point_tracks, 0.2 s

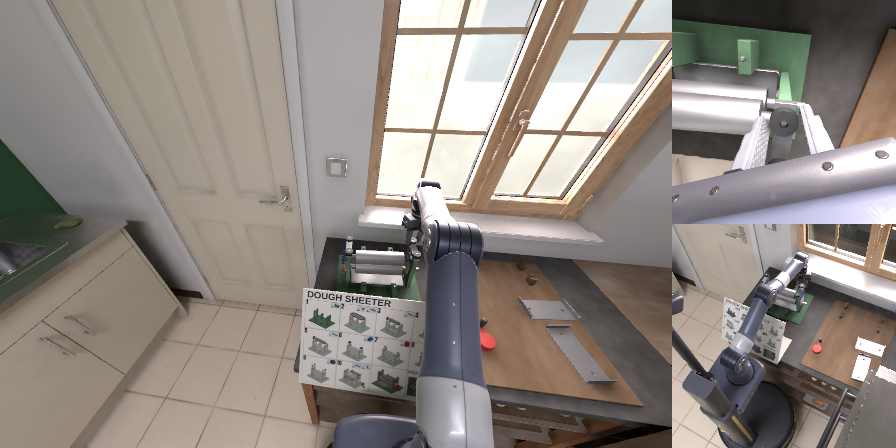R 304 63 881, 0 79 61, 95 -19 26, 37. Base. Camera 798, 0 -79 -61
0: (419.3, 214.2, 0.808)
1: (405.9, 240.6, 0.874)
2: (418.4, 237.6, 0.889)
base: (0.000, 0.000, 0.000)

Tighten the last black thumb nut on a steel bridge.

0: (419.0, 214.4, 0.809)
1: (408.7, 242.9, 0.865)
2: (415.4, 235.7, 0.899)
